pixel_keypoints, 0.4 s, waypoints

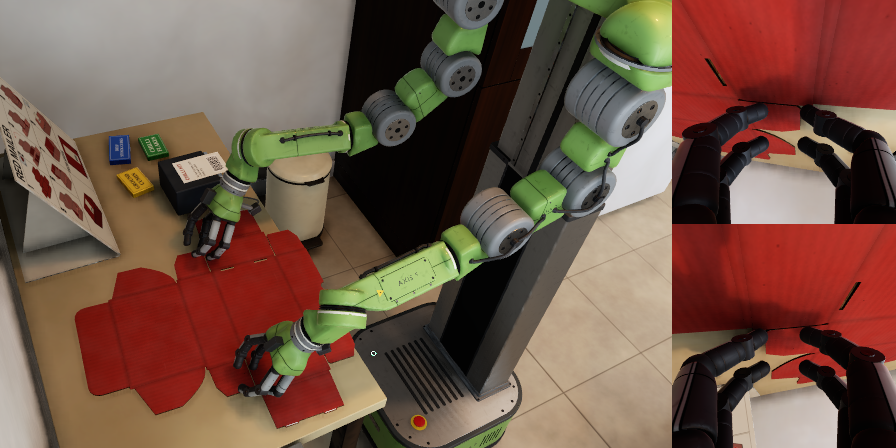R -295 50 1380, -51 83 24, 52 52 -68, 29, tips 18 -22 146, 18 23 147, -18 23 147, -18 -23 147. L -158 278 1171, -67 55 50, 27 81 -53, 29, tips 18 22 146, 18 -23 146, -18 -23 146, -18 22 147. Base. Camera 1062, 11 -71 -70

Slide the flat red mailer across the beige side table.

R409464507379524508390544505t501498501i500500500m500500500r500500500 L486675514447741511440700513t501502501i500500501m500500501r500500500 B500500500
